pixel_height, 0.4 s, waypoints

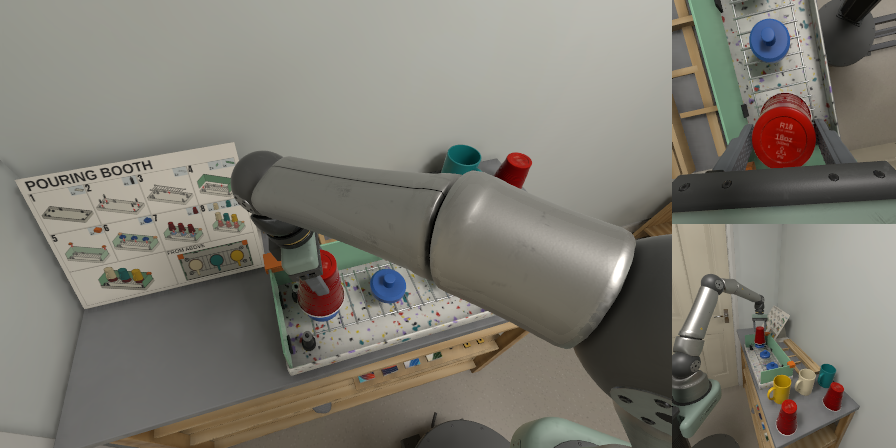R -34 487 285, 24 97 3, 14 0 -99, 67. Base. Camera 682, -1 78 62, 100 1 0

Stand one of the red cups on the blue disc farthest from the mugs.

R318272181500500500499 B500500500
